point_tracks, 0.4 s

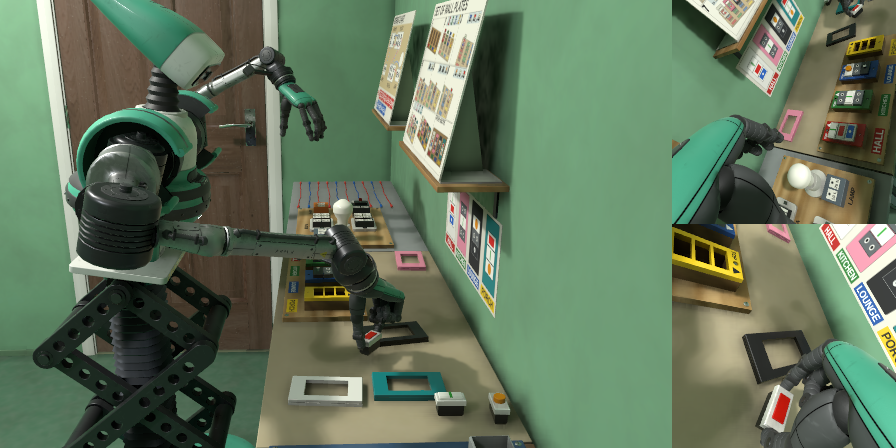R 61 197 1084, 0 96 30, 57 -24 78, 25, tips 15 18 124, 15 72 125, 7 44 68, -10 40 60, -21 40 54. L -102 -240 1637, 2 96 29, -73 -19 65, 96, tips 15 12 123, 21 -106 124, 4 -106 125, -13 -107 122, -28 -104 102. Base. Camera 546, 0 -96 -29
0: (370.2, 271.1, 1.048)
1: (362.4, 339.2, 1.066)
2: (375.8, 329.3, 1.101)
3: (0.015, 0.018, 0.124)
4: (0.015, 0.072, 0.125)
5: (0.007, 0.044, 0.068)
6: (-0.010, 0.040, 0.060)
7: (-0.021, 0.040, 0.054)
10: (295.1, 87.6, 1.601)
11: (282.1, 131.5, 1.674)
12: (312.2, 135.4, 1.599)
13: (0.015, 0.012, 0.123)
14: (0.021, -0.106, 0.124)
15: (0.004, -0.106, 0.125)
16: (-0.013, -0.107, 0.122)
17: (-0.028, -0.104, 0.102)
base: (0.000, 0.000, 0.000)

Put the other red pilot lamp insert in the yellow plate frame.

0: (360.6, 234.5, 1.089)
1: (356.7, 299.6, 1.111)
2: (362.9, 293.5, 1.137)
3: (0.015, 0.029, 0.122)
4: (0.016, 0.061, 0.123)
5: (0.007, 0.044, 0.064)
6: (-0.010, 0.041, 0.058)
7: (-0.021, 0.041, 0.052)
10: (295.0, 87.6, 1.601)
11: (282.0, 131.5, 1.675)
12: (312.1, 135.4, 1.599)
